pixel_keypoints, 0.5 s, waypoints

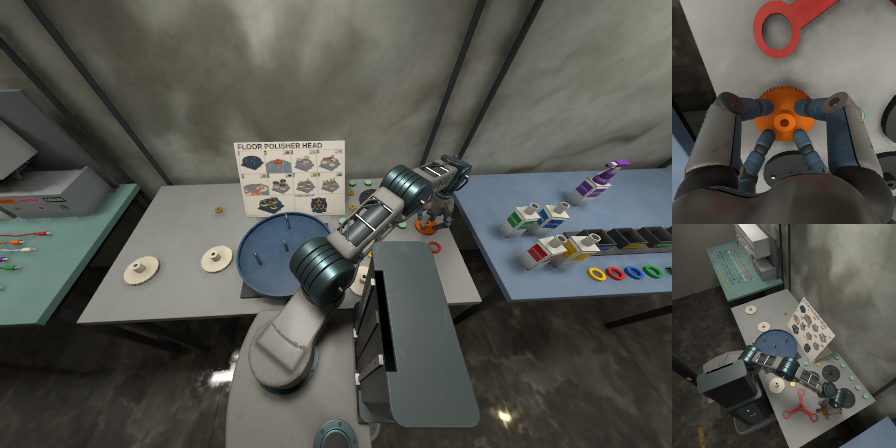R 374 -7 911, 0 62 79, -69 -57 45, 44, tips 0 -32 157, 31 0 157, 0 31 157, -31 0 157. Base. Head -90 52. Camera 743, 0 -62 -79

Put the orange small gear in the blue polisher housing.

R601465502596502505585491499t500505500i496500500m500496500r504500500 B500500500 E501500
